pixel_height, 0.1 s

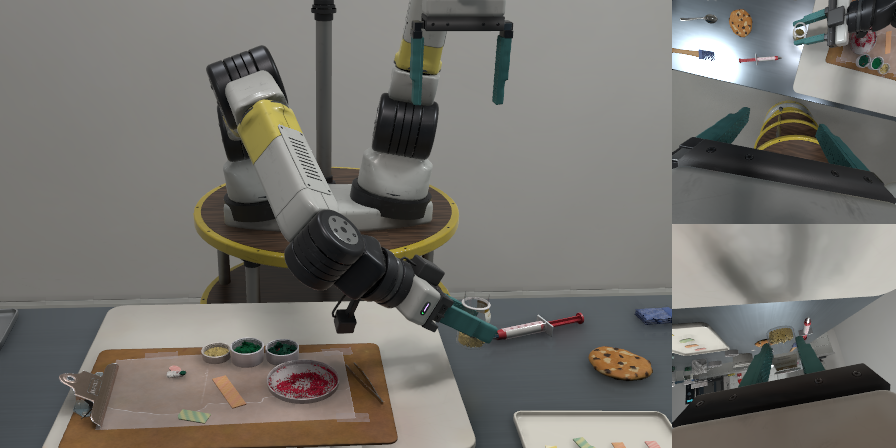R 193 509 931, 79 54 30, -35 0 94, 40. L 181 239 1135, 0 100 0, -100 0 -6, 110. Camera 581, 0 36 93, 100 0 0

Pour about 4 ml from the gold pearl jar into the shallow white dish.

R445307095496507514460 L456094342500500500500
